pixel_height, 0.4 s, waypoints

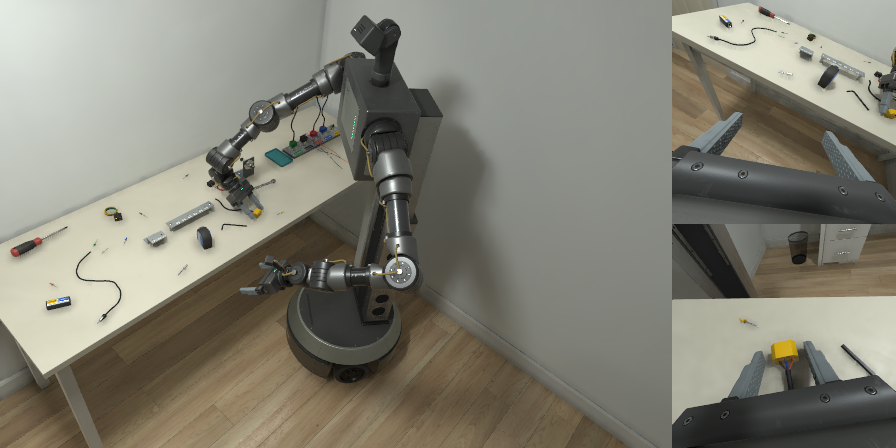R -155 1387 1549, 70 64 -31, -41 0 -91, 54. L -114 1284 1112, -75 55 35, 41 -3 91, 110. Base. Camera 1404, 8 67 74, 99 -12 0

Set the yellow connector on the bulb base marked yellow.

R255211018500500500446 L253277120 B500500500
